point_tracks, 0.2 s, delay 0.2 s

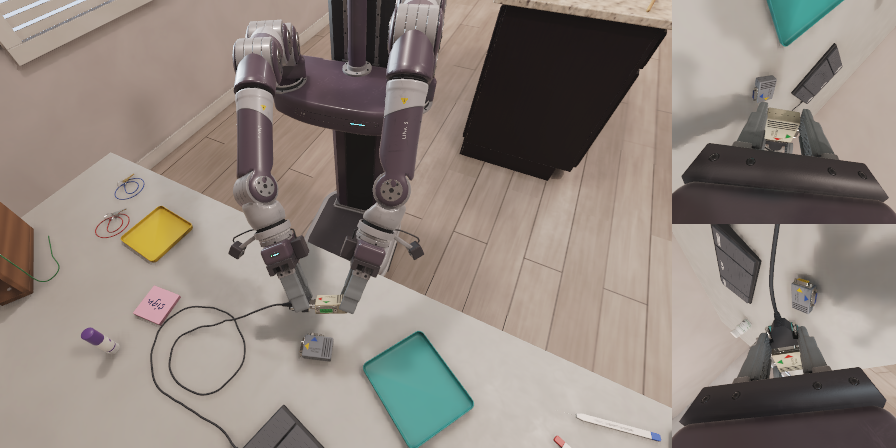R -64 143 669, 36 92 16, 5 -19 98, 38. L 24 144 665, -34 92 20, -4 20 -98, 44. Camera 750, -5 -61 -79
0: (276.9, 240.9, 0.650)
1: (299.1, 304.2, 0.641)
2: (303.4, 292.1, 0.698)
10: (370.4, 241.2, 0.641)
11: (347.4, 305.6, 0.634)
12: (347.6, 291.9, 0.696)

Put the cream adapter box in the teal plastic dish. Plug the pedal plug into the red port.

0: (280.3, 241.5, 0.650)
1: (304.1, 303.3, 0.645)
2: (307.2, 293.1, 0.693)
10: (369.2, 241.3, 0.641)
11: (345.3, 304.2, 0.638)
12: (345.6, 292.7, 0.691)
